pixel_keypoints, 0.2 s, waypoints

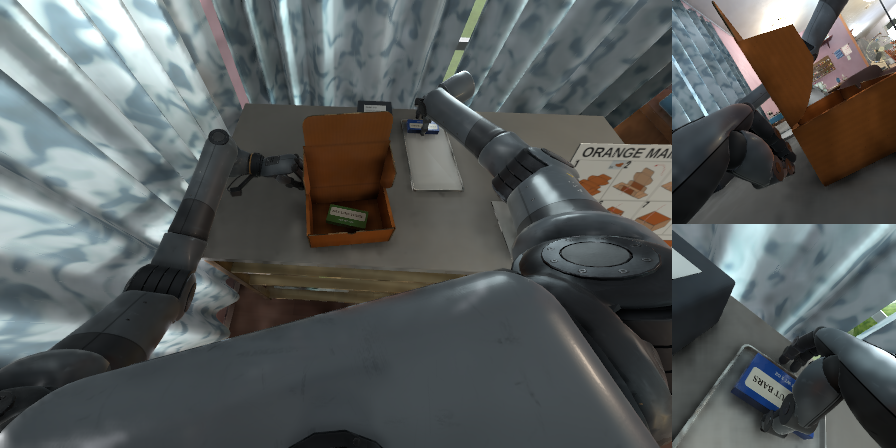R 315 -369 820, 1 43 90, 7 -90 43, 68, tips 16 5 124, 27 89 125, 6 89 125, -16 89 121. L -81 -111 653, 65 44 62, -76 39 52, 0, tips 16 -41 123, 24 -52 125, 6 -51 125, -13 -51 121. Base. Head -14 62. Camera 1354, 0 -47 -88

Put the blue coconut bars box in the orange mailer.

R597303504t500500500i500500500m500500500r500500500 L438404499t501498499i500503499m500501500r500500500 B500500500 E501500
